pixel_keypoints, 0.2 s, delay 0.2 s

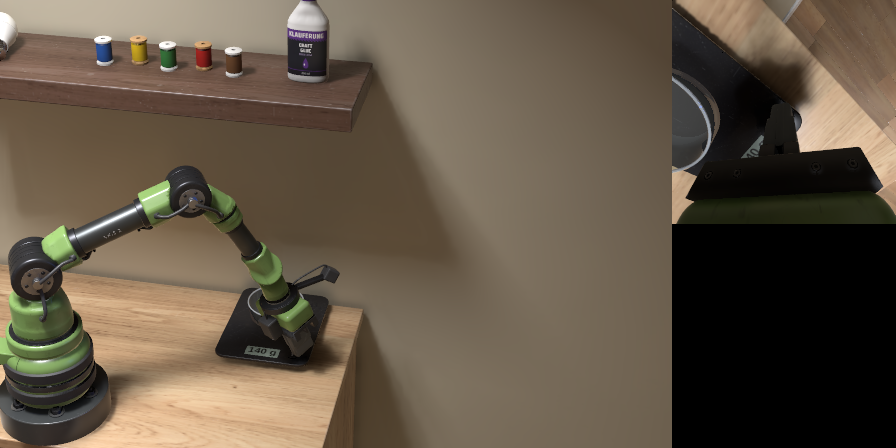R -61 211 1815, 31 77 56, 64 26 -72, 0. Camera 1136, 2 -86 -50

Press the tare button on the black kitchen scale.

R422547471442615481461630465
